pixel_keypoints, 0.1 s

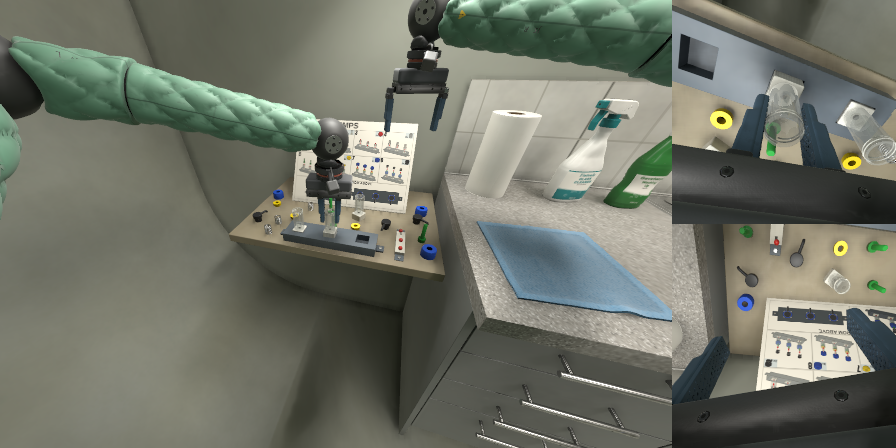R 190 -248 568, 0 81 58, -100 5 -6, 110. L -17 -17 617, -1 82 58, -99 -7 10, 29. Camera 429, 0 -81 -58

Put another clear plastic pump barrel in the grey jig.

R584267499598352499548353500 L492433509485492507500494509
